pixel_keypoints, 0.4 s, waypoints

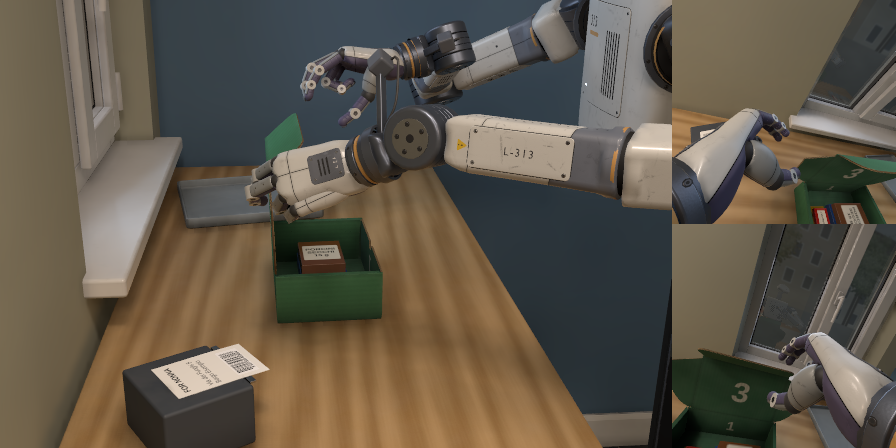R -13 -185 1349, -58 81 -5, -81 -58 -10, 52, tips 15 13 125, 24 80 125, 7 81 125, -10 40 64, -21 39 59. L -61 -43 1082, -29 27 92, 94 -12 33, 52, tips 15 -14 124, 24 -80 126, 6 -80 125, -10 -40 66, -22 -39 59. Base. Camera 579, 0 -94 -35

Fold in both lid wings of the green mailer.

R508242598504339571466320580t500500500i500500500m500500500r500500501l500500500 L469406513474448512417459511t500500501i500500500m500500501r500500500l500500500 B500500500
